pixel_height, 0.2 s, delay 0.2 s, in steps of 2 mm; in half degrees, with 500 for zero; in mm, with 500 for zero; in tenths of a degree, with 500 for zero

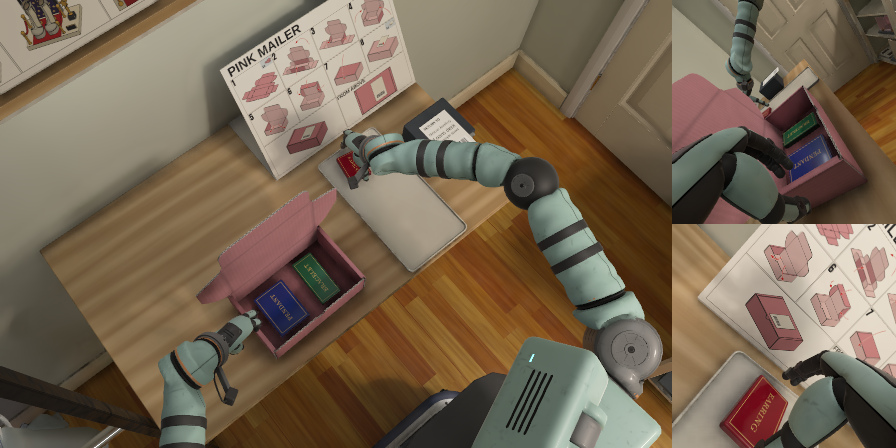R 41 1317 673, 0 100 0, -48 0 87, 81, tips 13 -9 103, 18 85 105, 3 88 105. L -171 1245 261, 6 99 8, -55 10 -83, 32, tips 13 -17 105, 18 -61 106, 4 -61 105. Base. Camera 2222, 0 93 37, 100 0 0

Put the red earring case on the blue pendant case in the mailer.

R354163441500500500500t500500500i500503498m500500500 L246336488500500500501t500500500i500500500m500500500 B500500500
